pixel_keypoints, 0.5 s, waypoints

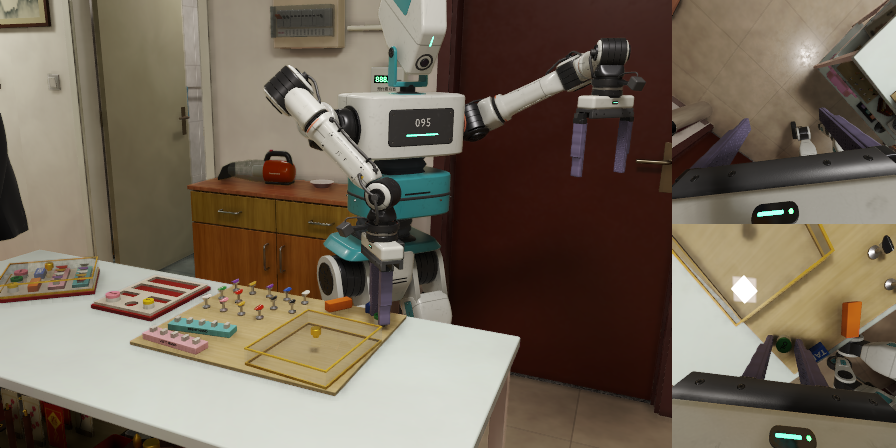R 93 191 1287, -1 97 25, -27 -24 93, 40. L 604 -126 1401, 0 97 25, -90 11 -43, 128. Base. Camera 538, 0 -97 -25

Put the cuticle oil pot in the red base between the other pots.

R544555501546642506539630495 L765338500
